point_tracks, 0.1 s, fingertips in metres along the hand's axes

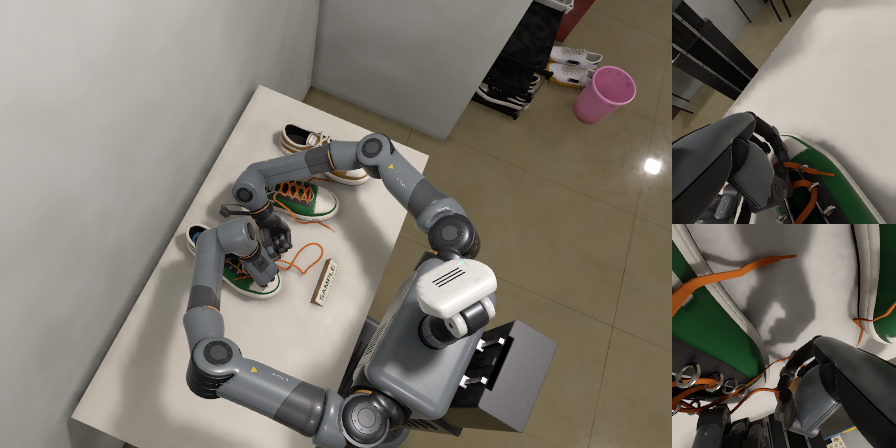R -159 100 1423, 22 97 -10, 38 1 92, 0, tips 17 39 108, 24 50 109, 6 45 63, -14 43 56. L -218 137 1402, -27 14 95, -73 -68 -10, 0, tips 16 -39 107, 24 -50 109, 6 -45 63, -14 -43 56. Base. Camera 1452, 11 -34 -93
0: (268.0, 217.1, 1.435)
1: (275.3, 259.7, 1.414)
2: (278.8, 259.3, 1.432)
3 thumb: (0.017, 0.039, 0.108)
4 index: (0.024, 0.050, 0.109)
5 middle: (0.006, 0.045, 0.063)
6 ring: (-0.014, 0.043, 0.056)
10: (260.3, 271.1, 1.288)
11: (251.7, 271.1, 1.401)
12: (257.1, 276.0, 1.403)
13 thumb: (0.016, -0.039, 0.107)
14 index: (0.024, -0.050, 0.109)
15 middle: (0.006, -0.045, 0.063)
16 ring: (-0.014, -0.043, 0.056)
base: (0.000, 0.000, 0.000)

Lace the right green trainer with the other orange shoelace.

0: (267.8, 217.3, 1.435)
1: (275.0, 259.8, 1.414)
2: (278.6, 259.4, 1.432)
3 thumb: (0.019, 0.046, 0.104)
4 index: (0.024, 0.044, 0.105)
6 ring: (-0.013, 0.043, 0.056)
10: (259.7, 270.7, 1.287)
11: (250.9, 271.0, 1.400)
12: (256.5, 275.9, 1.402)
13 thumb: (0.018, -0.044, 0.105)
14 index: (0.024, -0.046, 0.106)
16 ring: (-0.013, -0.042, 0.056)
